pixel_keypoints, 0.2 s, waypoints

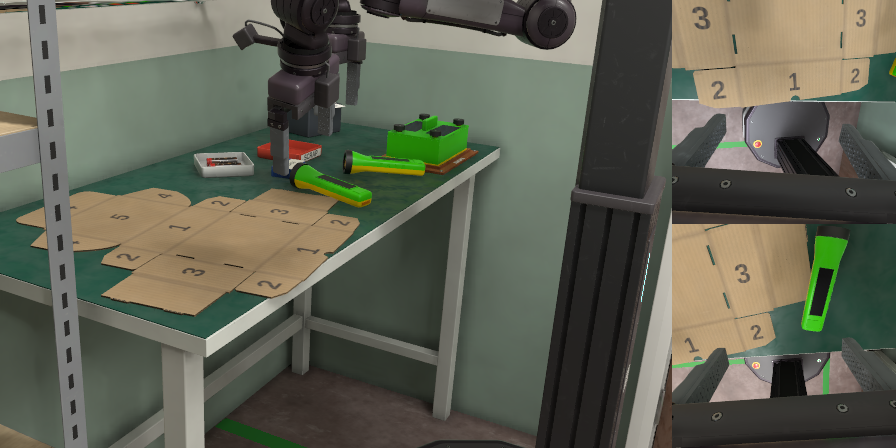R 1 -211 1376, -4 94 34, 46 -28 84, 110. L -45 -110 1099, -3 79 61, 48 -52 71, 110. Base. Camera 458, 4 -94 -33

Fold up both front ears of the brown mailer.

R503214500483327500517311500 L469264500490351500443414500 B523539533
